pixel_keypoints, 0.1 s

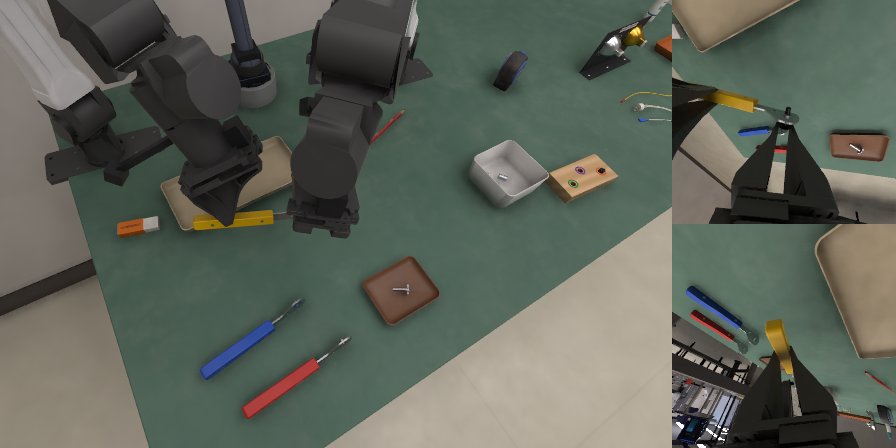R -155 -12 514, 40 65 65, -14 -65 74, 15. L -43 -15 512, -30 69 66, 95 14 28, 15. Camera 1390, 6 -51 -86

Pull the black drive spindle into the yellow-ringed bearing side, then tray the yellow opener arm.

R329388497387497503389480489 L493376499476485496459481501
